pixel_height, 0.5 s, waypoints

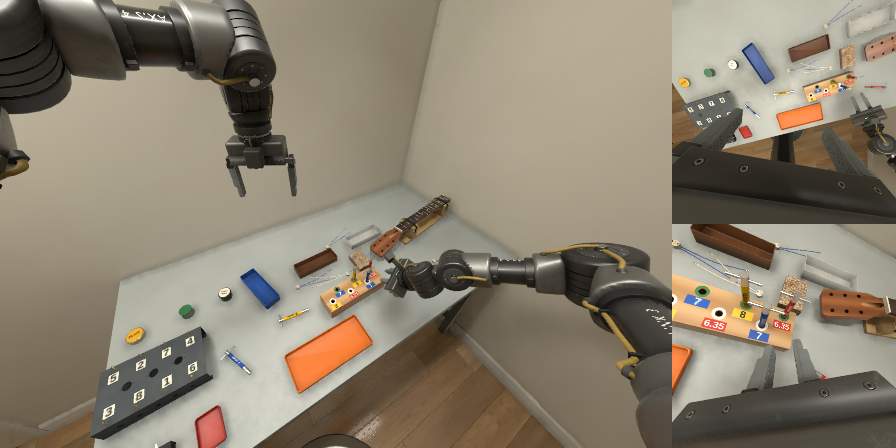R 176 647 472, -27 75 60, 53 -40 75, 25. L -159 283 448, 0 100 0, 100 0 2, 110. Base. Camera 760, 0 65 76, 100 0 0

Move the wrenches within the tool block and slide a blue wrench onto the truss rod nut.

R377277105525519562500 L267189477 B500500500
